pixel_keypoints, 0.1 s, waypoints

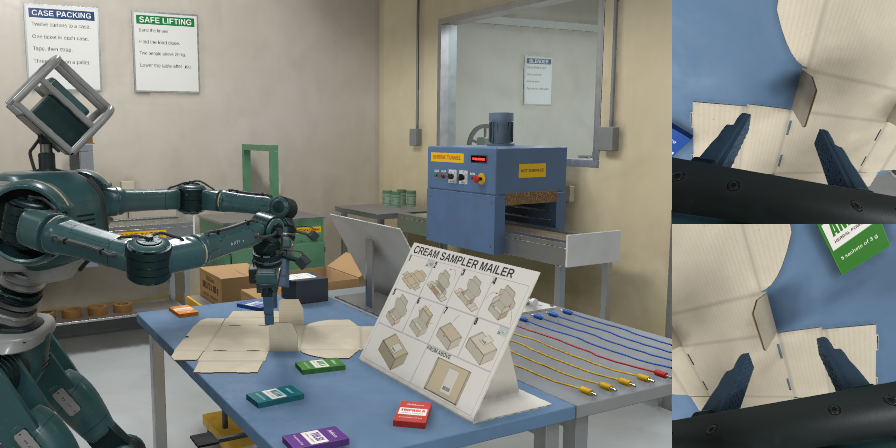R -151 203 1709, 2 94 35, -2 35 -94, 72. L -144 163 2029, 1 99 -11, -3 -11 -99, 73. Base. Camera 1327, -1 -99 -13

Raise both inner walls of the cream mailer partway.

R417569475423630475417657468 L438523521436587523440585526 B500500500
